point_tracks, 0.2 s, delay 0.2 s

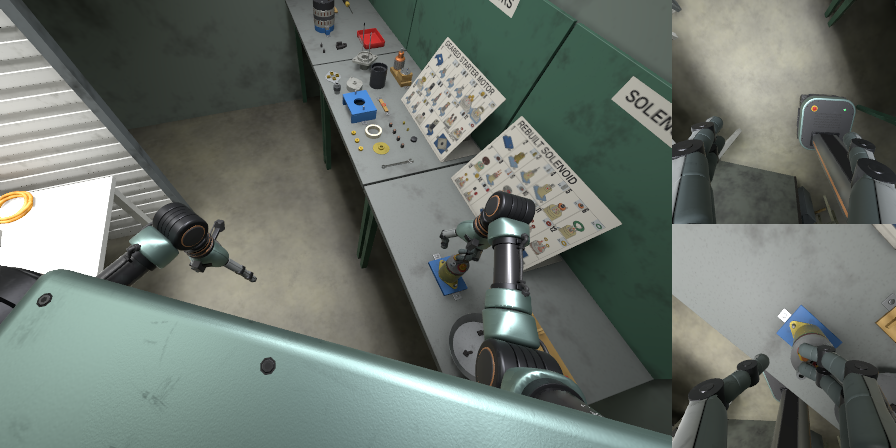R 336 73 791, -11 43 89, 85 50 -14, 32, tips 0 -25 146, 12 24 146, -12 24 147. L -288 122 717, 0 50 86, 97 21 -12, 126, tips 0 75 145, 12 -74 147, -12 -74 147. Base. Camera 1660, 0 -50 -86
0: (476.5, 231.6, 0.683)
1: (444.4, 244.0, 0.794)
2: (460.9, 253.3, 0.787)
3: (0.000, -0.025, 0.146)
4: (0.012, 0.024, 0.146)
5: (-0.012, 0.024, 0.147)
10: (205.1, 250.8, 0.613)
11: (250.2, 276.7, 0.708)
12: (198.2, 263.6, 0.726)
13: (0.000, 0.075, 0.145)
14: (0.012, -0.074, 0.147)
15: (-0.012, -0.074, 0.147)
base: (0.000, 0.000, 0.000)

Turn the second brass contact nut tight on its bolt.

0: (477.1, 231.5, 0.688)
1: (452.6, 237.4, 0.809)
2: (459.6, 254.8, 0.789)
5: (-0.012, 0.027, 0.149)
10: (205.5, 250.5, 0.614)
11: (250.4, 276.4, 0.709)
12: (198.5, 263.2, 0.726)
